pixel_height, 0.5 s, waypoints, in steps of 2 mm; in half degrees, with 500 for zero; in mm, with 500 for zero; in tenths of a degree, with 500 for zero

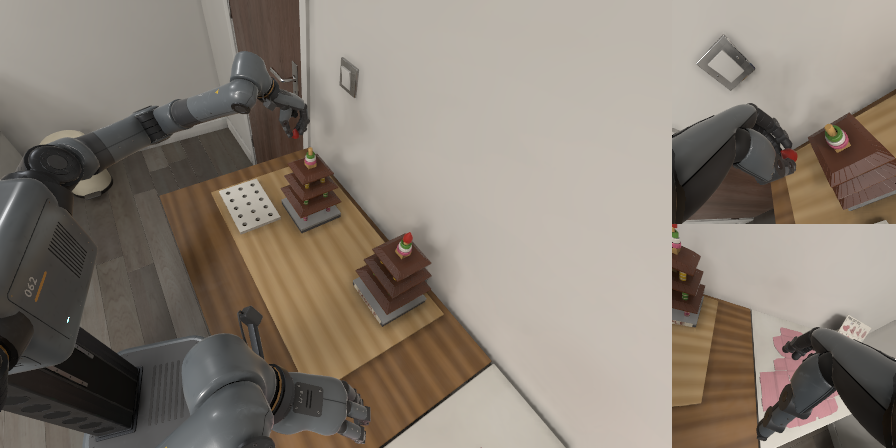R 6 570 105, 0 100 -1, 100 -1 -6, 96, tips 17 -13 122, 29 106 123, 6 107 125, -18 107 121. L -91 575 820, 1 100 1, -81 1 -59, 12, tips 17 -33 124, 25 -64 124, 6 -60 125, -13 -40 62. Base. Camera 1664, 4 77 64, 100 -5 0

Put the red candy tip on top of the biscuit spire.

R320407547500500500500 L304131558500501499488t501494498i500502499m500502499r500500500 B500500500
